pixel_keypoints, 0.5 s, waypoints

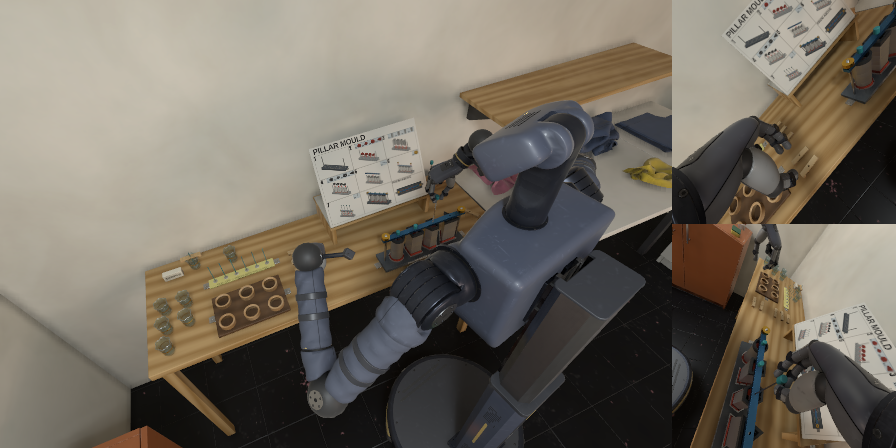R 339 -90 1204, 8 69 72, -100 7 3, 3, tips 15 38 123, 25 60 126, 5 51 122, -10 43 56, -22 42 51. L -46 138 1092, 8 68 72, 7 72 -69, 31, tips 16 -24 124, 24 -70 125, 7 -70 125, -10 -40 66, -22 -39 59. Base. Camera 1097, -8 -69 -72

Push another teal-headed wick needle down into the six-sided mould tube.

R604405487607449487593451488t500489501i498508499m501518503r500498506l501498506 L479528500484575503484559497t500500500i500500500r500500499l500500500 B500500500
